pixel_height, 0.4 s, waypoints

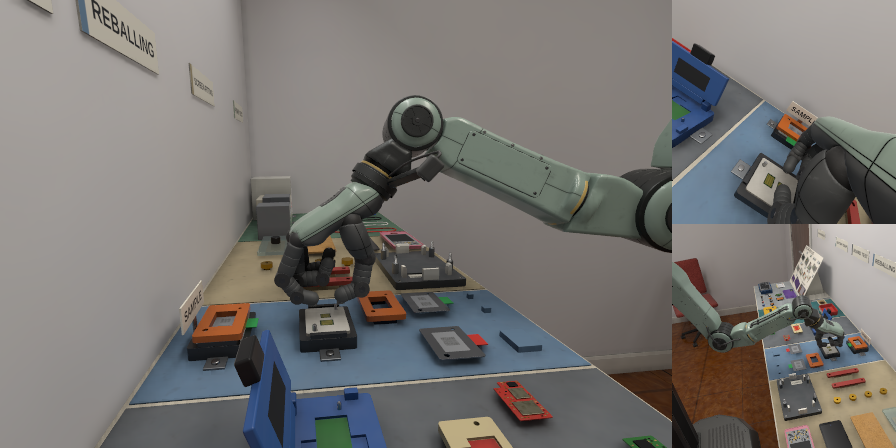R -15 197 435, 1 100 -9, -99 0 -12, 8, tips 22 37 129, 24 76 130, 8 52 89, -13 49 80. Base. Camera 234, 0 20 98, 100 2 0

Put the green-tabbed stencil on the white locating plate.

R346299038498500500517t500487502i499513501m500500500 B500500500
